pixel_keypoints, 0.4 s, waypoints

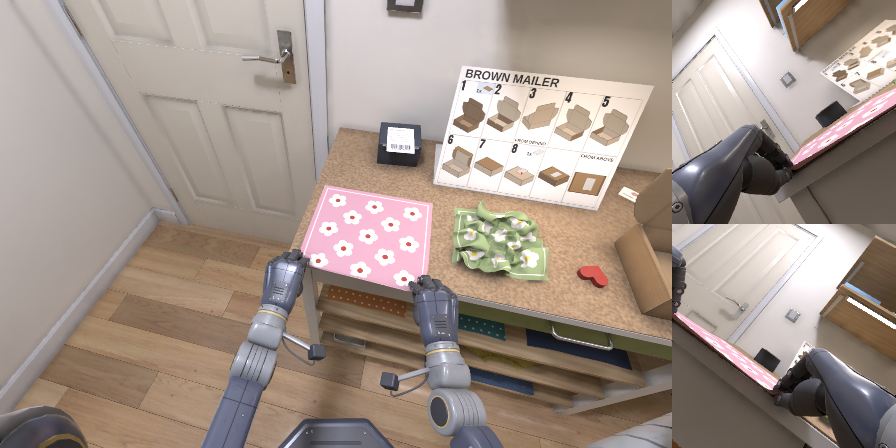R 171 137 665, -2 -27 96, -2 -96 -27, 0, tips 14 40 126, 22 51 126, 4 52 126, -12 48 121, -28 49 110. L -73 90 701, 19 -25 95, -14 95 28, 0, tips 13 -43 124, 20 -52 126, 4 -52 126, -12 -47 122, -28 -49 109. Base. Head 0 51. Camera 1414, 0 -63 -78

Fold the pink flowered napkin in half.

R607583417585560435585545438t502516495i498490496m500494498r499500500l500500500 L448539418466528436468510437t504483493i499513495m500506497r500499500l500500500 B500500500 E500499
